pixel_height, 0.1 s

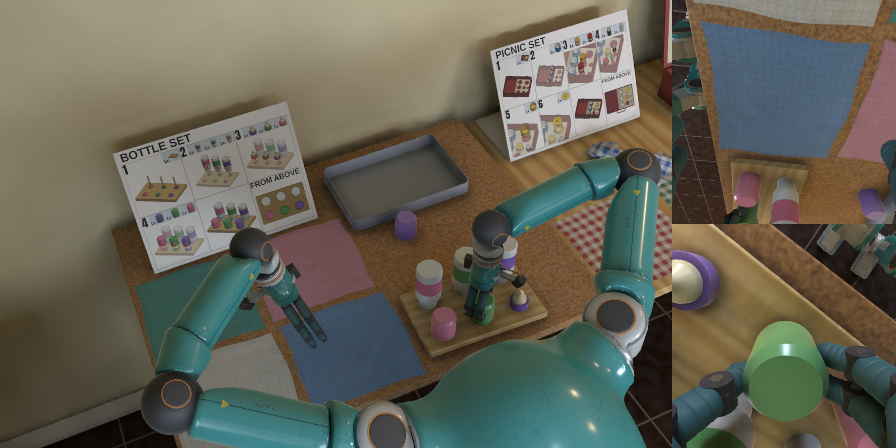R 237 1334 1002, 1 100 0, -49 1 -87, 39, tips 0 -29 145, 12 28 146, -12 27 146. L -137 1212 907, 28 95 13, -43 0 90, 126, tips 0 75 145, 12 -74 147, -12 -74 147. Base. Camera 1405, -4 73 68, 100 6 0

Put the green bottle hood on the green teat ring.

R481303069500500500485t500523492i500482495m500483495 L300310192 B500500500
